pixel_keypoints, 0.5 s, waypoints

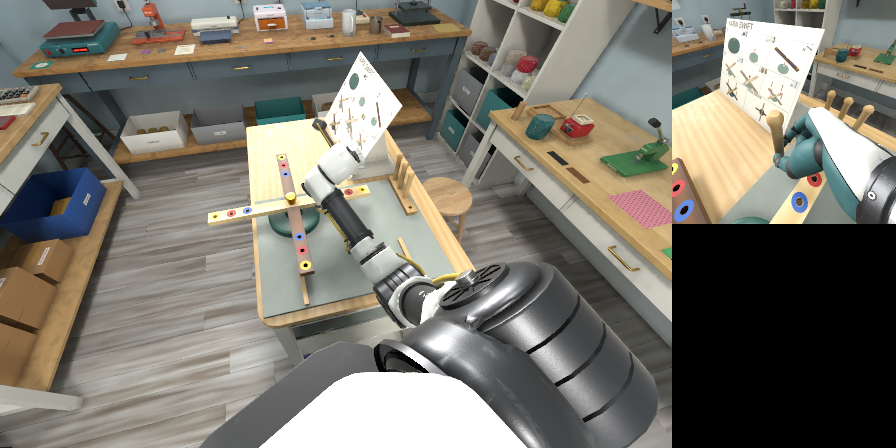R 7 -177 813, -38 12 92, 77 -50 39, 3, tips 15 34 124, 16 60 125, 7 45 63, -10 43 56, -22 41 51. Base. Head -37 52. Camera 668, 0 -62 -79

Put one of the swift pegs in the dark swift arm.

R474366557457395541460391538t501509497i501490497m500500500r500500500l501499500 B500500500
